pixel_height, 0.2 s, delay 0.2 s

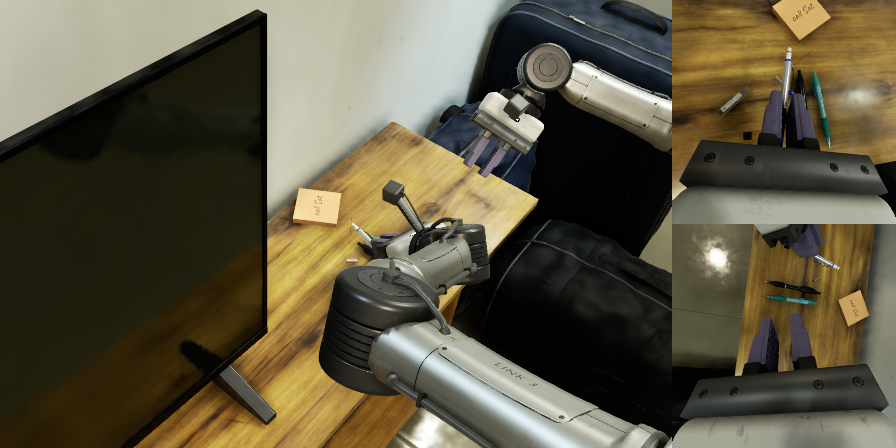R 273 780 872, -50 70 -50, -86 -36 36, 17. L 133 868 767, -49 64 59, 79 4 61, 9. Camera 958, 5 73 68, 100 -7 0

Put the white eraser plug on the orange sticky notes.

R476165176 L388249090502535506497
